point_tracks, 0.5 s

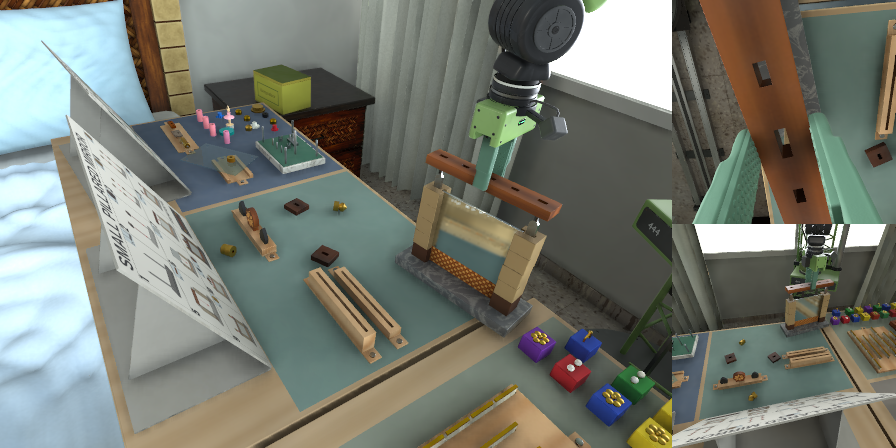R 244 -66 705, -4 81 59, -74 37 -56, 35. Base. Camera 585, 4 -81 -59
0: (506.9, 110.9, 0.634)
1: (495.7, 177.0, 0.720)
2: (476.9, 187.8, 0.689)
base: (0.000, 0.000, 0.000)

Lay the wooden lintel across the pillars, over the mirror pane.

0: (504.8, 118.4, 0.641)
1: (488.2, 186.2, 0.718)
2: (481.3, 190.2, 0.707)
